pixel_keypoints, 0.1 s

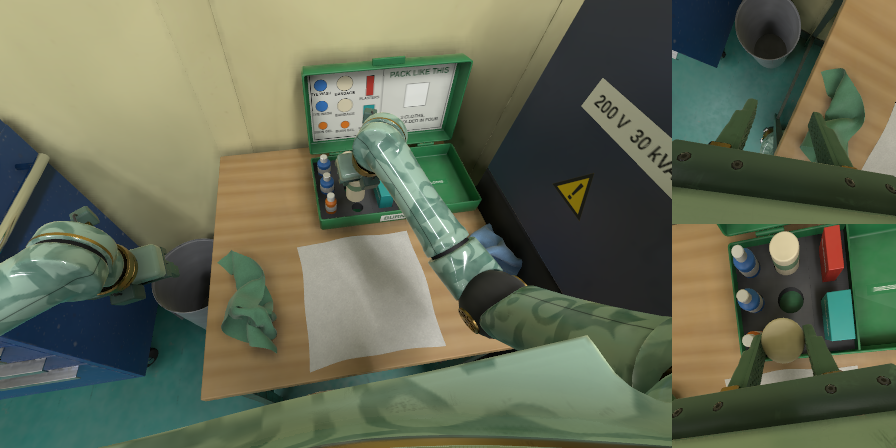R 47 -103 693, -11 12 99, 97 -20 14, 43. L -324 95 540, -13 25 96, 94 -28 20, 60. Base. Head -11 56. Camera 660, 0 -56 -83

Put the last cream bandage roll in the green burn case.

R528395548506424541529418539 L279568499 B500500500 E500500
